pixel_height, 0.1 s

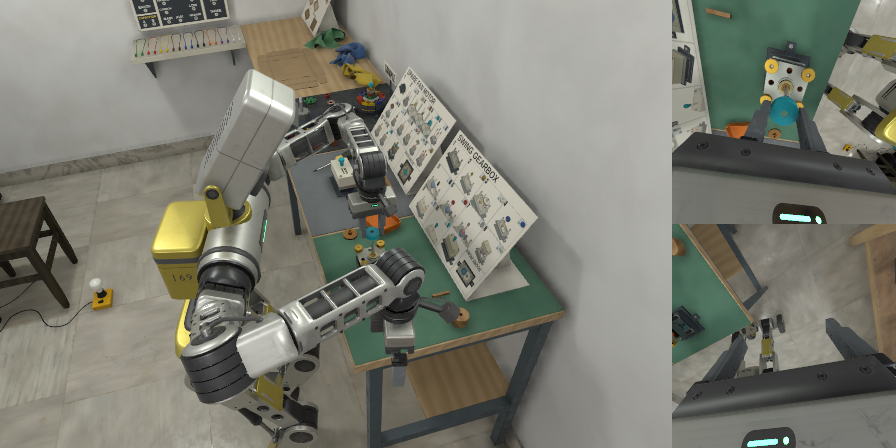R 69 763 497, 0 100 0, 0 0 -100, 110. L 51 860 919, 0 100 0, -97 0 -23, 37. Base. Camera 1055, -3 67 74, 100 5 0

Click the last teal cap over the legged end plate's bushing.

R394349292 L372234184500500500490 B500500500
